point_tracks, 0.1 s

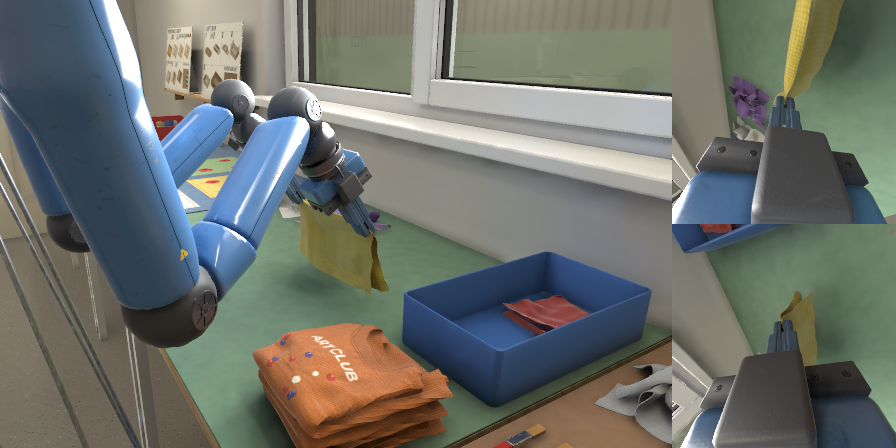R 44 3 869, 46 71 54, -71 66 -26, 2. L -78 -56 1051, 45 70 55, -71 66 -26, 2. Base. Camera 1209, 0 -95 -32
0: (327.6, 169.0, 0.804)
1: (366.7, 220.6, 0.872)
2: (357.2, 229.6, 0.866)
10: (263.2, 146.7, 0.985)
11: (291.3, 198.0, 1.048)
12: (299.4, 190.8, 1.053)
base: (0.000, 0.000, 0.000)

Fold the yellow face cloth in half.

0: (322.8, 176.6, 0.804)
1: (363.0, 226.7, 0.872)
2: (353.9, 235.6, 0.866)
10: (259.3, 152.4, 0.983)
11: (288.7, 202.6, 1.047)
12: (296.4, 195.5, 1.052)
